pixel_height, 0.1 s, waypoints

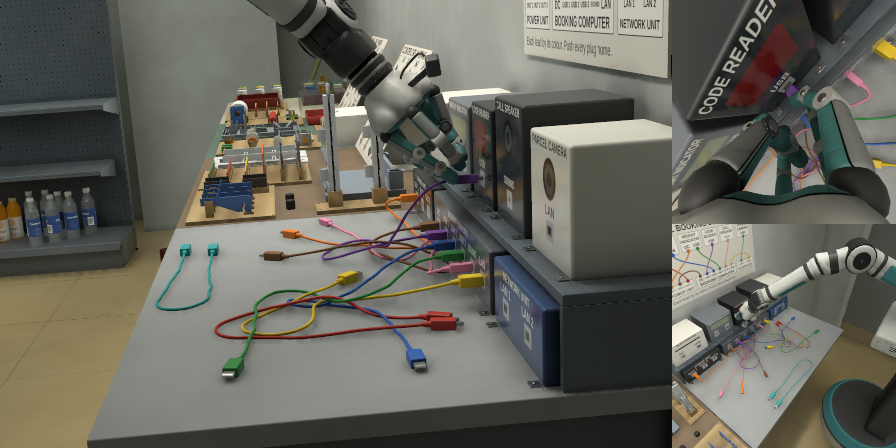R 148 221 1269, 65 76 -7, -74 65 18, 47, tips 0 28 100, 23 -8 147, 37 8 153, -17 23 147, -23 -7 147. Base. Camera 379, -2 23 97, 100 7 0

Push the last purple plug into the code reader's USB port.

R455161156500499499485t500500500i500500500m494493498r500499500l501500500 B500499500
